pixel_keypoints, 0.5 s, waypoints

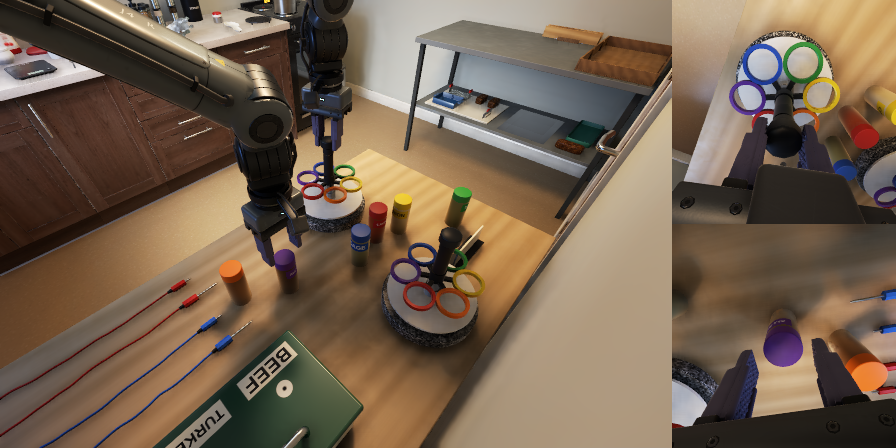R -103 46 597, 1 71 70, -70 51 -50, 54. L -18 -190 722, 1 71 70, 89 32 -33, 34. Base. Camera 579, -1 -71 -70

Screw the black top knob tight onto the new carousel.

R436463500 L490298500492380503491373498 B500500500
